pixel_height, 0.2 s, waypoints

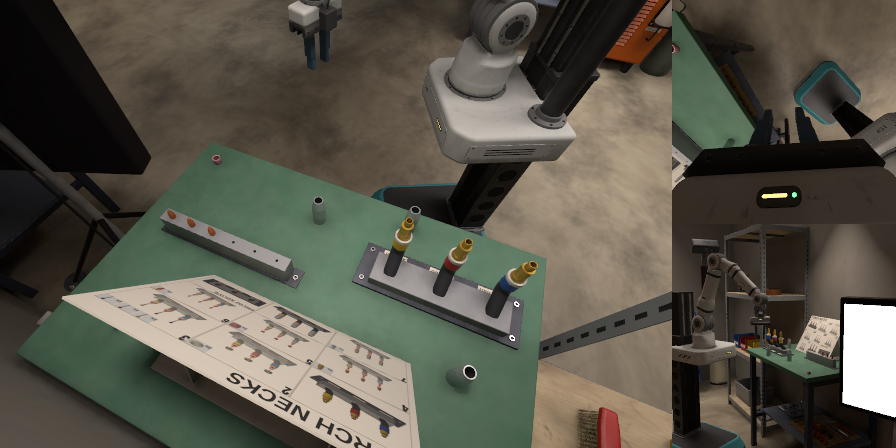R -37 402 703, 1 100 0, 67 -1 74, 32. Base. Camera 609, 1 84 54, 100 -1 0

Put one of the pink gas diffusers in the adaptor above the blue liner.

R317058207500500500500 B528500502
